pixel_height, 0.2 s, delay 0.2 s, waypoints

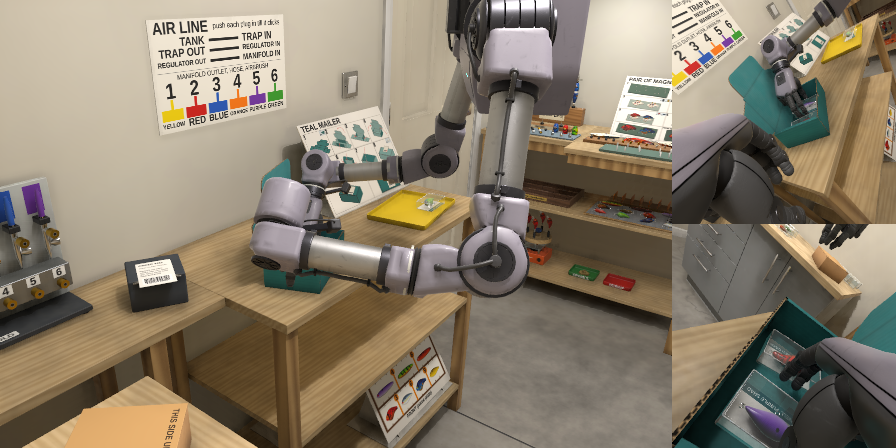R -65 608 1293, 0 100 0, -30 0 -96, 84, tips 15 -3 125, 25 96 125, 5 96 125, -11 40 66, -27 38 59. L -88 475 928, -2 99 14, 17 14 -98, 31, tips 15 -23 125, 23 -70 126, 5 -70 125, -11 -40 66, -27 -38 59. Base. Camera 638, 0 38 93, 100 0 0

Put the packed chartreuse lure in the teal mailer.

R309225100500500500500t500501500i500500500m500500500r500500500l500500500 L287270164t500500500i500500500r500500500l500500500 B500500500
